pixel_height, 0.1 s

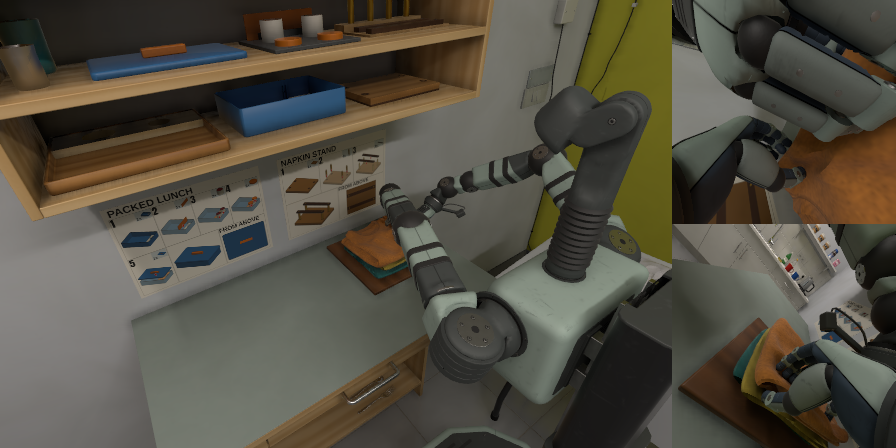R 216 724 978, -21 97 -11, -87 -24 -43, 30, tips 13 18 104, 18 61 105, 3 61 105, -11 61 103. L 157 723 1087, -33 90 28, -74 -6 -68, 30, tips 13 -18 104, 17 -61 106, 4 -61 105, -11 -61 103. Base. Camera 800, -3 55 83, 100 6 0

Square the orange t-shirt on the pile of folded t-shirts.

R413237078500500500499t500500500i500500500m500500500r500500500 L391219086500500500499i500500500m500500500r500500500 B500500500
